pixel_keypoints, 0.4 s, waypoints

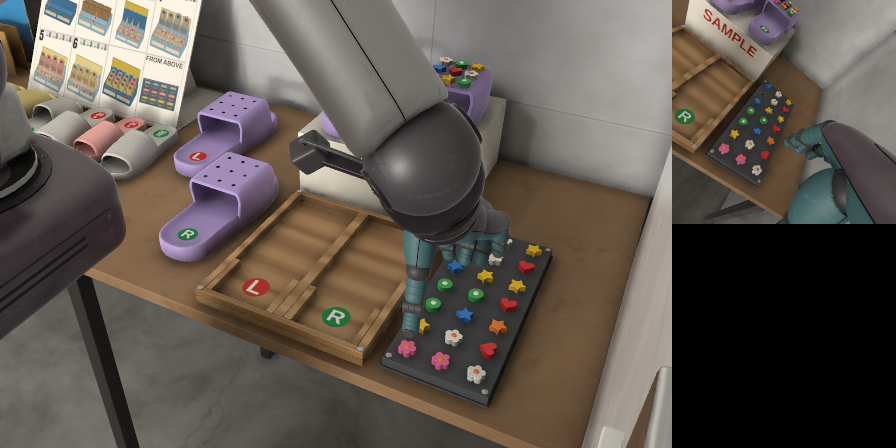R 95 59 655, 0 80 59, 46 -53 71, 96, tips 15 -12 123, 21 106 124, 4 106 125, -13 107 122, -28 104 102. Base. Camera 656, 0 -80 -59

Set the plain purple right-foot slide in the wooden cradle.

R602529570570724566611616559 B500500500
